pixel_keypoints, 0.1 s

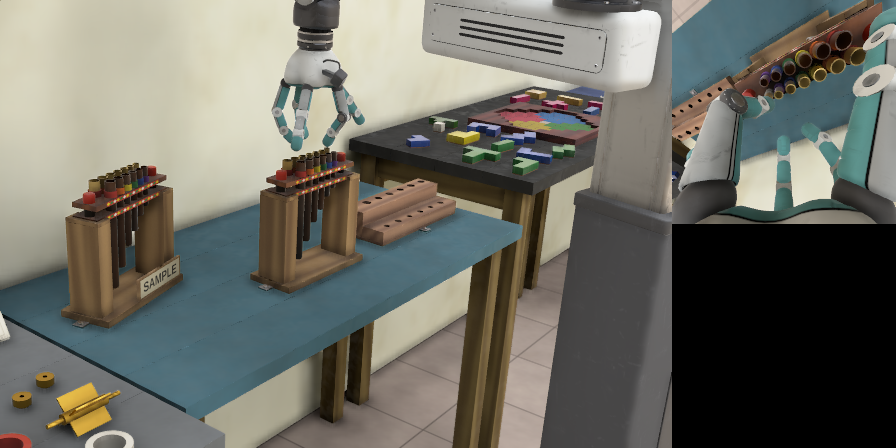R -43 -153 1539, -5 94 34, -88 -21 43, 47, tips 0 -31 147, 111 -36 131, 19 26 147, -18 25 147, -111 -36 131. Base. Camera 1223, 5 -94 -34

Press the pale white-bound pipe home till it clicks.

R477270501492378501457368502t500500500i501499499m500500500r500500500l500500500
